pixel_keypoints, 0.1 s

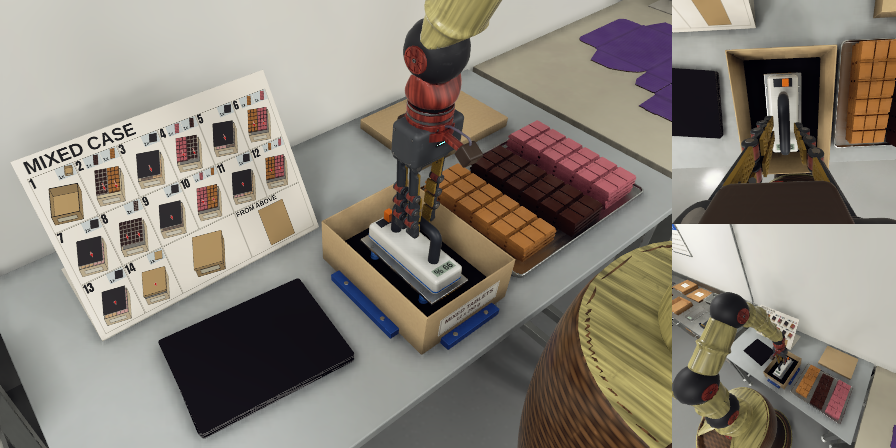R 129 -15 927, 2 72 69, 80 -42 43, 32. Base. Camera 778, -1 -72 -69

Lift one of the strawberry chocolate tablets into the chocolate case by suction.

R588391500574490505589478495 B500500500
